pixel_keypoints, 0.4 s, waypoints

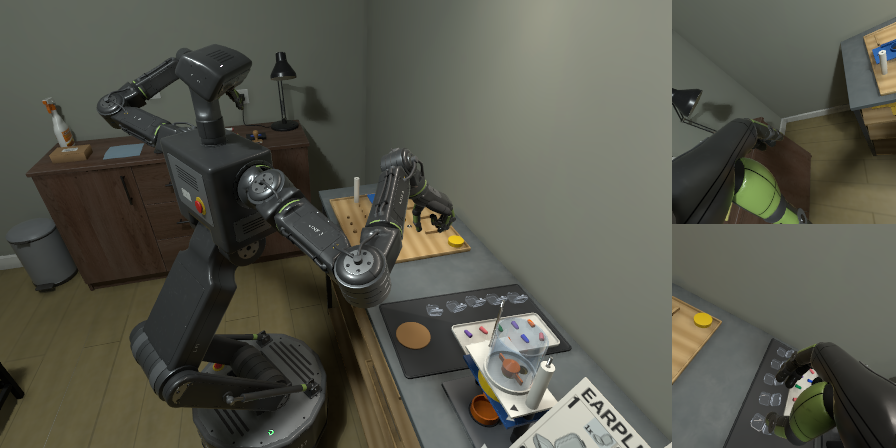R 242 6 993, 0 78 63, 99 -7 8, 38, tips 15 20 124, 23 73 125, 6 73 125, -10 40 66, -22 39 59. L -417 -437 1477, 3 84 55, -73 39 -56, 96, tips 15 12 123, 21 -106 124, 4 -106 125, -13 -107 122, -28 -104 102. Base. Camera 815, -3 -84 -55

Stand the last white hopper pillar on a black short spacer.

R573421632560474625576471627t500500500i500500500m500500500r500500500l500500500 L386280500 B500500500
